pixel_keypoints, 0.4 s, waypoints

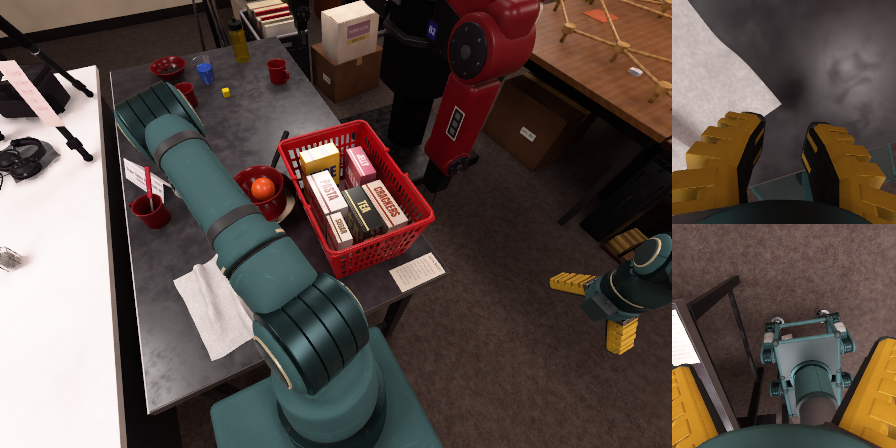R 449 164 576, 0 57 82, 42 75 -51, 87. L -127 208 823, 0 57 82, 99 11 -8, 29. Camera 1615, 0 -57 -82

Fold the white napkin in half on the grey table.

R794593501 L440591513454620512440618512
